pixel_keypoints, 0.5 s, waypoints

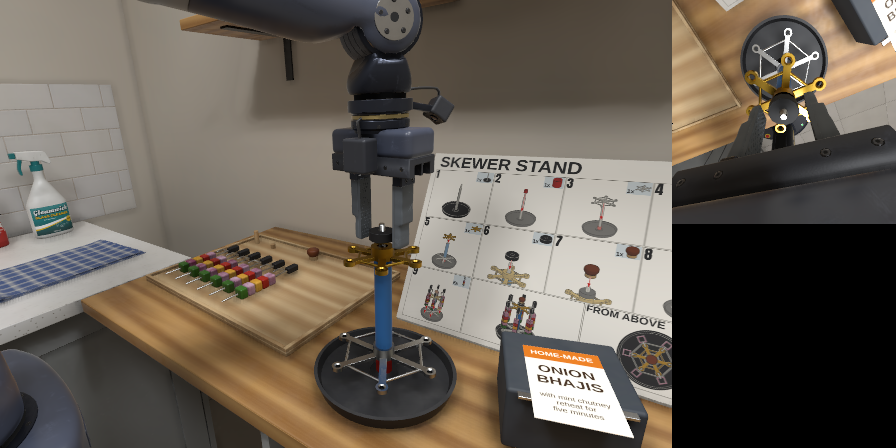R 54 10 455, 5 95 30, 70 18 -69, 46. Base. Camera 1272, -5 -95 -30

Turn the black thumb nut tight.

R543356500518514442571506561 B500500500
